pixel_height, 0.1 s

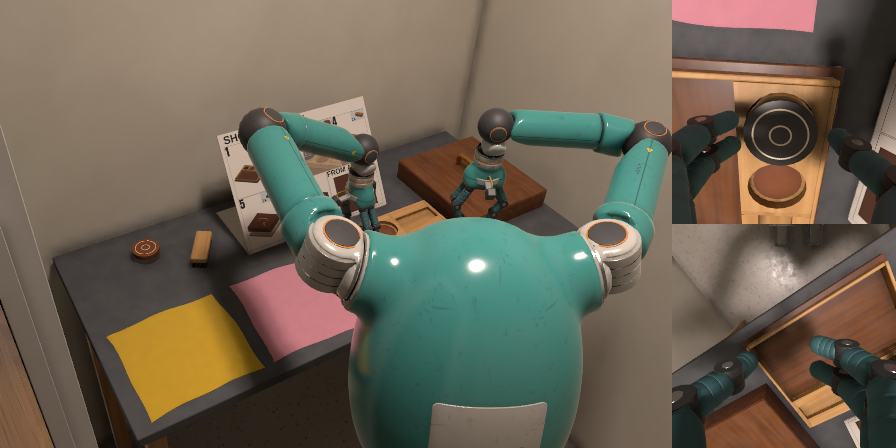R 355 935 1187, 0 100 0, -100 0 -4, 42, tips 0 -30 145, 12 29 147, -12 29 147. L 104 1076 1301, 1 100 0, -54 0 84, 72, tips 0 45 146, 12 -44 147, -12 -44 147. Base. Camera 1145, 3 63 77, 100 -5 0

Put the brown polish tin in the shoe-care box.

R474216210t500500500i500500500m500500500 L342224092500500500506t500503500i500497500m500496500
